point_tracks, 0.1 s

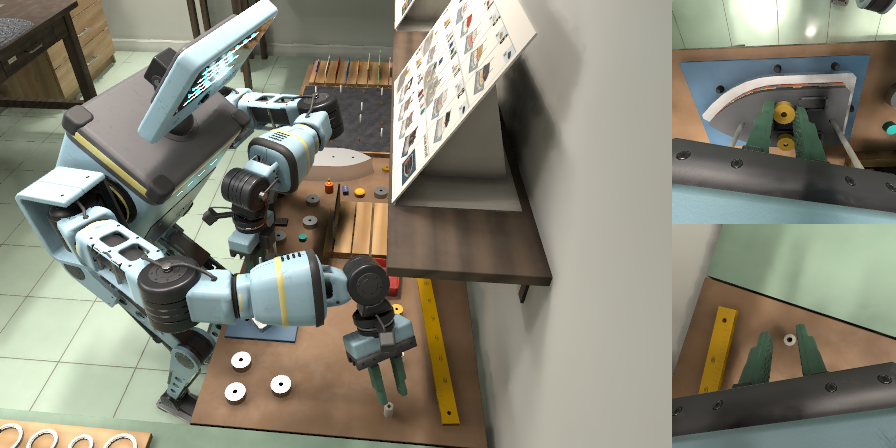R 96 289 881, 23 95 21, -90 29 -32, 28. L -170 93 1109, 1 76 64, 36 -60 71, 23. Base. Camera 862, -1 -76 -65
0: (375.7, 327.6, 0.856)
1: (402.6, 385.4, 0.889)
2: (378.5, 396.4, 0.874)
10: (250.1, 223.7, 1.032)
11: (260.9, 259.5, 1.124)
12: (251.7, 272.7, 1.094)
base: (0.000, 0.000, 0.000)

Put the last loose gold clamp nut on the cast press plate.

10: (250.6, 227.1, 1.037)
11: (259.0, 266.0, 1.122)
12: (254.6, 272.1, 1.108)
